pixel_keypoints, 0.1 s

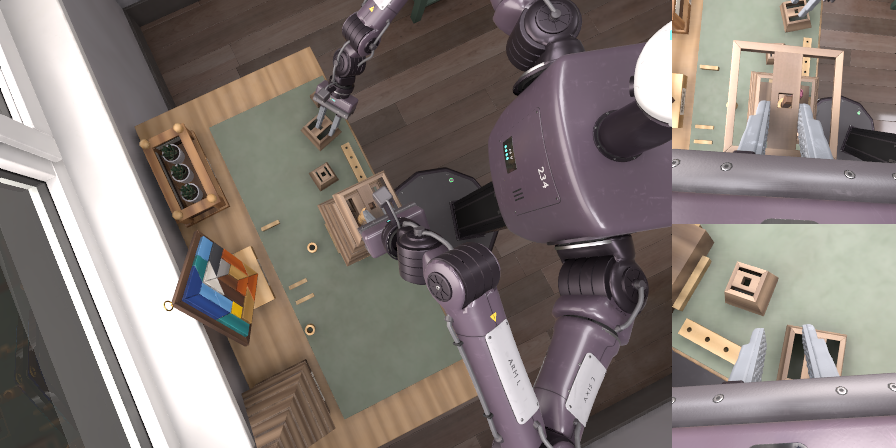R -30 -281 1098, -30 60 74, -84 -53 8, 34. L 79 -23 745, -22 -34 91, 90 -44 5, 25. Base. Camera 1191, 0 -12 -99

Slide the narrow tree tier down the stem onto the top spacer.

R503297517494355517480338517 L561505534544471528535478530 B500500500
